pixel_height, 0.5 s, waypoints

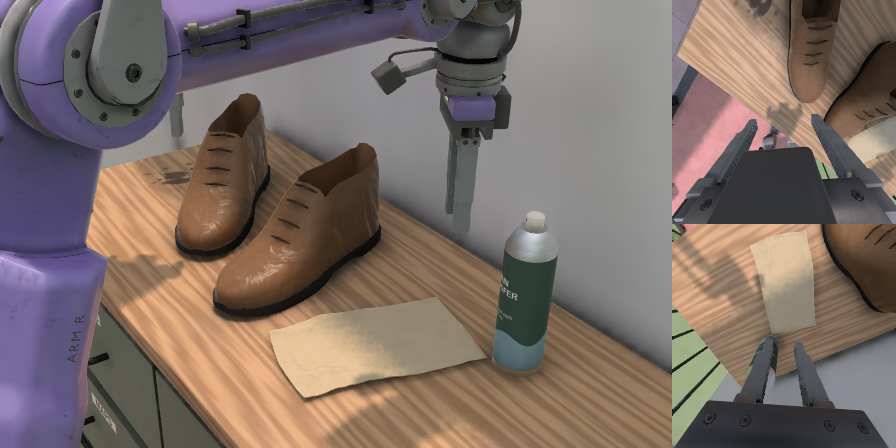R 131 435 819, 0 100 0, -6 0 100, 30. L -242 426 1032, 0 100 0, 99 0 -15, 80. Camera 608, 0 48 88, 100 -1 0

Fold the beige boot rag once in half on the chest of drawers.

R453250113501571499494 L141123182
